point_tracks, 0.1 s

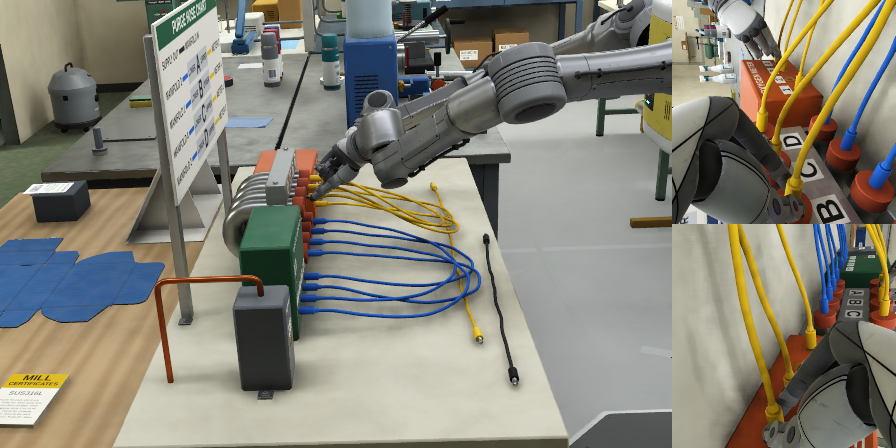R -20 -103 2074, -71 65 29, 0 41 -91, 1, tips 16 37 134, 17 61 136, 7 49 67, -11 47 60. L -39 -63 1702, -71 65 28, -6 34 -94, 1, tips 17 -39 135, 18 -62 136, 7 -49 68, -11 -47 60. Base. Camera 724, -5 -93 -37
0: (361.6, 148.9, 2.039)
1: (327.0, 179.7, 2.084)
2: (327.0, 182.9, 2.064)
3: (0.016, 0.037, 0.134)
4: (0.017, 0.061, 0.136)
5: (0.007, 0.049, 0.067)
6: (-0.011, 0.047, 0.060)
10: (358.2, 152.6, 1.669)
11: (315.5, 193.6, 1.693)
12: (316.3, 190.6, 1.712)
13: (0.017, -0.039, 0.135)
14: (0.018, -0.062, 0.136)
15: (0.007, -0.049, 0.068)
16: (-0.011, -0.047, 0.060)
base: (0.000, 0.000, 0.000)

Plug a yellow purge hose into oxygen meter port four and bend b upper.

0: (361.0, 149.3, 2.040)
1: (326.2, 180.1, 2.083)
2: (326.2, 183.0, 2.065)
3: (0.016, 0.036, 0.134)
4: (0.017, 0.062, 0.136)
10: (356.9, 153.4, 1.669)
11: (314.1, 194.3, 1.693)
12: (315.0, 191.3, 1.712)
13: (0.017, -0.038, 0.135)
14: (0.018, -0.063, 0.136)
